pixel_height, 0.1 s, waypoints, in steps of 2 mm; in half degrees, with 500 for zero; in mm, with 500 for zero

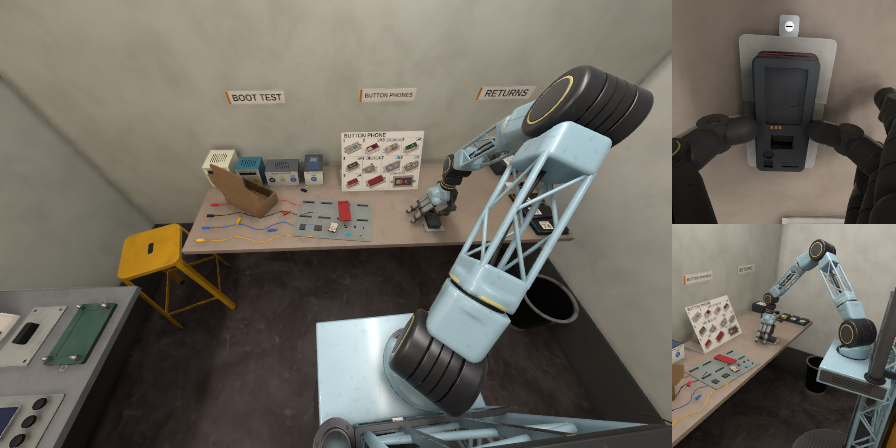R 453 806 683, -2 100 -2, -100 -2 -4, 46, tips 0 -37 159, 30 96 176, 0 33 161, -30 103 173. Camera 1638, 0 79 61, 100 0 0

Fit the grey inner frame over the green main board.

R431214413500500500485t500505498i500500500m500492497r500505496
